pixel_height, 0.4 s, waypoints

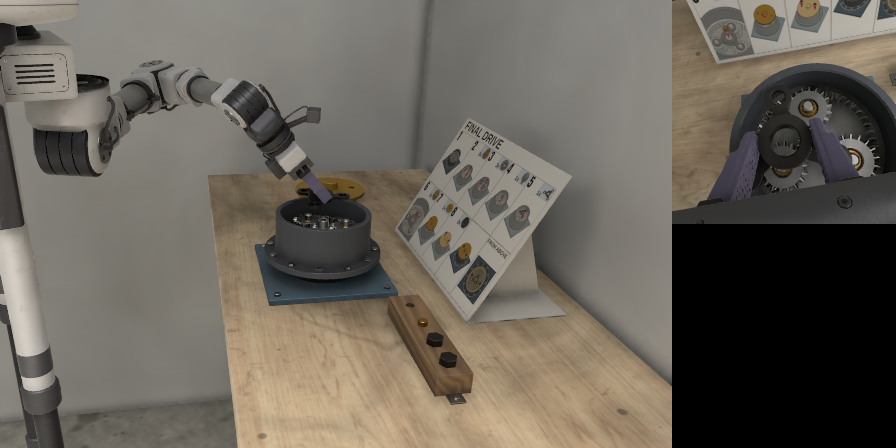R -14 412 1190, 61 77 20, 30 1 -95, 47. Base. Camera 574, 1 37 93, 100 -4 0

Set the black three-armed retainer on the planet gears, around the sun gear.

R323196157499510500489
